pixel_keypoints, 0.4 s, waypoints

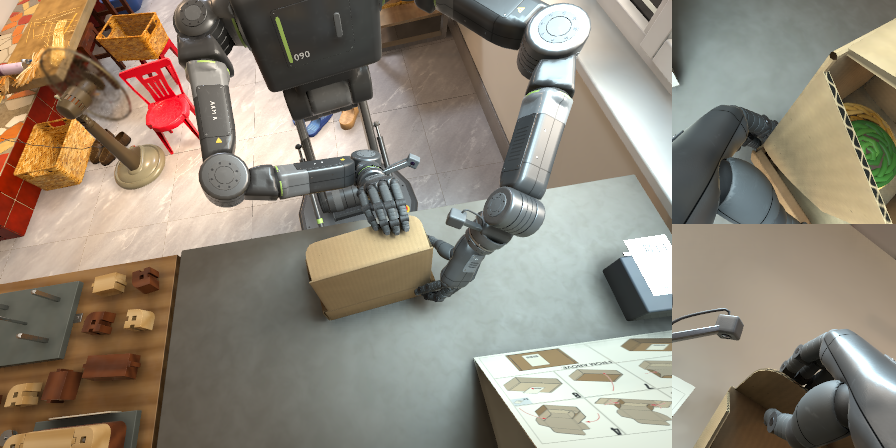R 115 9 626, 25 89 -37, -14 -35 -93, 22, tips 15 30 124, 21 67 125, 4 67 125, -12 68 121, -28 68 110. L 184 86 746, -45 1 89, 7 -100 5, 96, tips 15 12 123, 21 -106 124, 4 -106 125, -12 -107 122, -28 -104 102. Base. Camera 802, -17 -46 -87

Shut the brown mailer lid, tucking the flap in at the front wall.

R540415547558501553559492563t500498500i500498500m501498500r500498500l500500499 L630569499587518499584600500t500500500i500500500m500500500r500500500 B500500500
